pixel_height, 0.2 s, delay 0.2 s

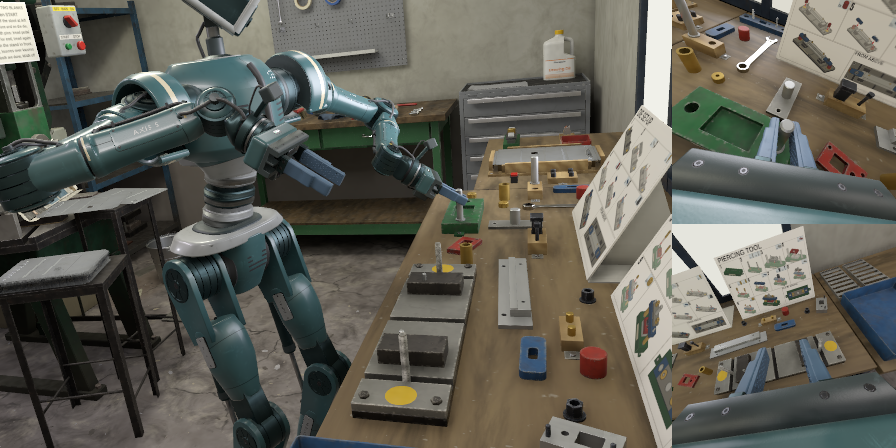R -34 208 857, 78 56 -28, -36 3 -93, 44. L 263 420 1391, 83 56 -5, -6 0 -100, 16. Base. Camera 502, -4 31 95, 99 12 0

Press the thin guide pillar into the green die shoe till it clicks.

R331180294500500500500 L460201075500501505484 B500500500
